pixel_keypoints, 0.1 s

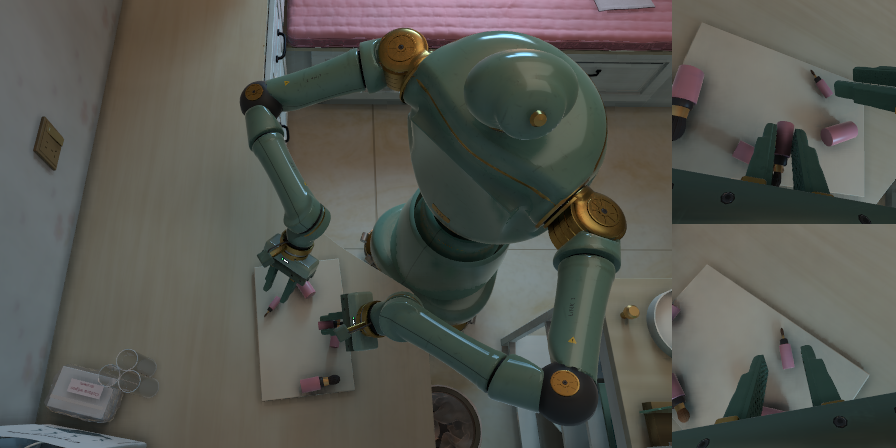R -129 146 1140, -35 76 55, -82 -53 21, 35. L -18 212 1100, -66 21 72, -10 -98 20, 17. Base. Camera 1938, 2 -39 -92

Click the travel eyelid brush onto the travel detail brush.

R456549518449617518430597518 L531642500490642499491656501 B500500500
